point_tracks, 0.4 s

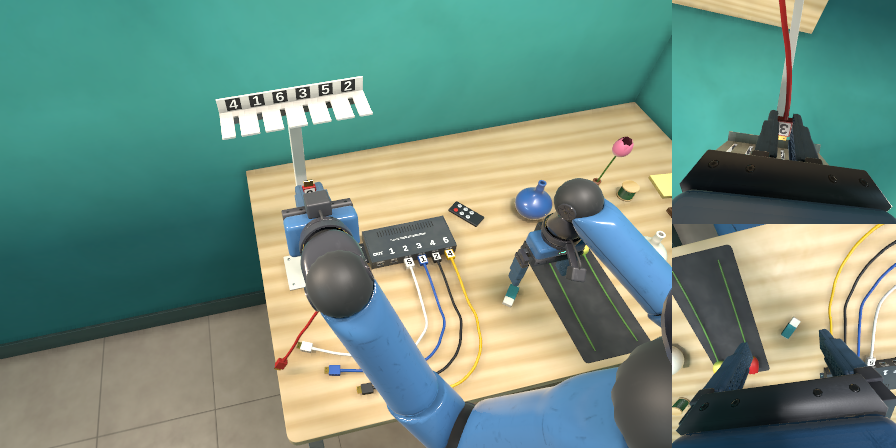R 412 98 997, 3 62 79, -98 19 -11, 94. L -39 -43 739, -19 -49 85, -98 18 -11, 19. Base. Camera 1739, -3 -61 -79
0: (557.1, 236.3, 0.902)
1: (563.6, 265.8, 1.003)
2: (511.5, 277.1, 0.990)
10: (322.7, 235.3, 0.637)
11: (296.5, 196.5, 0.737)
12: (321.7, 192.0, 0.741)
base: (0.000, 0.000, 0.000)

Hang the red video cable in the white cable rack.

0: (557.2, 236.3, 0.902)
1: (563.6, 265.8, 1.003)
2: (511.5, 277.1, 0.990)
10: (326.3, 199.0, 0.581)
11: (302.1, 146.8, 0.669)
12: (316.5, 144.3, 0.671)
